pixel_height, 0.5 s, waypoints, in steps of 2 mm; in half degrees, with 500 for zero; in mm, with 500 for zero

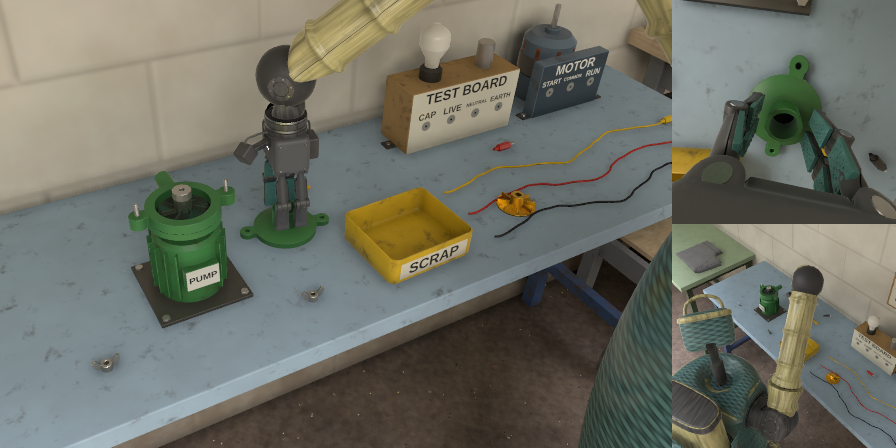R -51 694 926, -1 100 0, -33 0 94, 58. Camera 1519, 3 62 79, 100 -5 0

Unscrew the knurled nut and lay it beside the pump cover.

R283182436500500500480
